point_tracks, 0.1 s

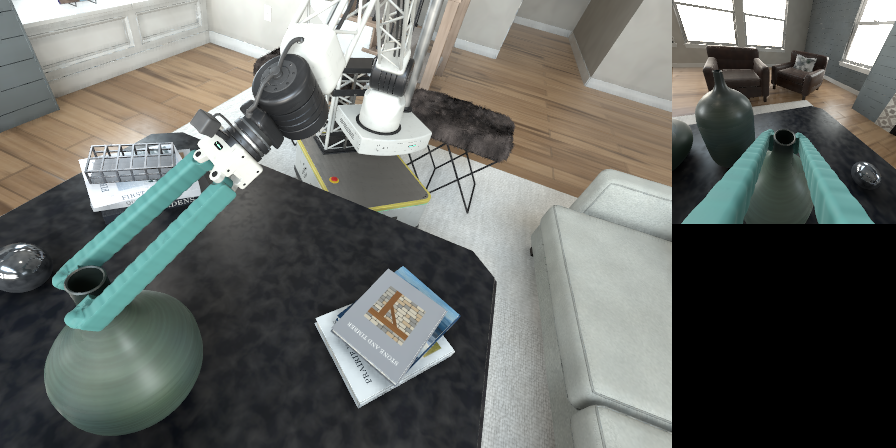R -359 101 485, -72 70 -4, -62 -62 48, 48. Camera 1286, 16 -70 -70
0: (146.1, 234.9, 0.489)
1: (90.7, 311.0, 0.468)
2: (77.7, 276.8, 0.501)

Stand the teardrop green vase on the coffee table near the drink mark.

0: (152.0, 227.4, 0.496)
1: (97.0, 299.5, 0.478)
2: (85.9, 270.7, 0.506)
